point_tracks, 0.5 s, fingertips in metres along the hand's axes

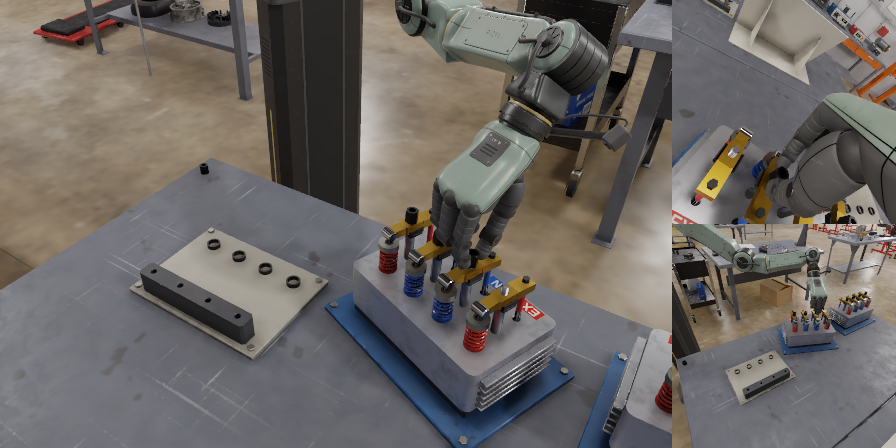R 176 37 778, -3 80 60, -83 32 -46, 4, tips 20 39 148, 21 71 150, 8 54 84, -13 51 74. Base. Camera 703, -1 -79 -61
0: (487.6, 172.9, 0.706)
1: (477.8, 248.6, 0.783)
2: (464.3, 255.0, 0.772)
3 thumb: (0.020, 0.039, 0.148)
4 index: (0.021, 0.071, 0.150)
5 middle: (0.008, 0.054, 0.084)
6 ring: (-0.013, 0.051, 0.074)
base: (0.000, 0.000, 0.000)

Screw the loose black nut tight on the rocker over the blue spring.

0: (487.9, 172.4, 0.706)
1: (477.4, 248.5, 0.783)
2: (465.3, 254.1, 0.773)
3 thumb: (0.004, 0.042, 0.148)
4 index: (0.036, 0.067, 0.150)
5 middle: (0.008, 0.053, 0.083)
6 ring: (-0.013, 0.051, 0.075)
